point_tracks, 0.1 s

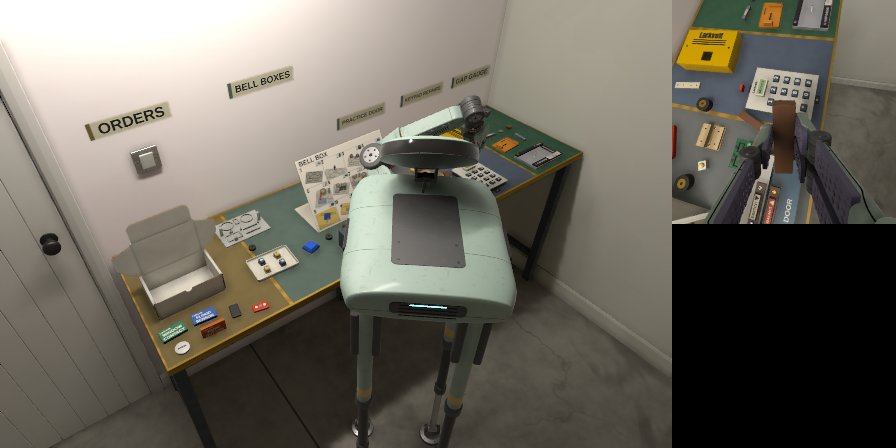R 523 -293 1808, 31 33 89, 73 52 -45, 22. Base. Camera 1221, -2 -76 -65
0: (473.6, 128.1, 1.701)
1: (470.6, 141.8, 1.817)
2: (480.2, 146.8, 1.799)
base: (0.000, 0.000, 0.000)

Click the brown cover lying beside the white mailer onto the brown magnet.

0: (467.4, 136.7, 1.731)
1: (462.1, 154.5, 1.842)
2: (469.8, 159.2, 1.825)
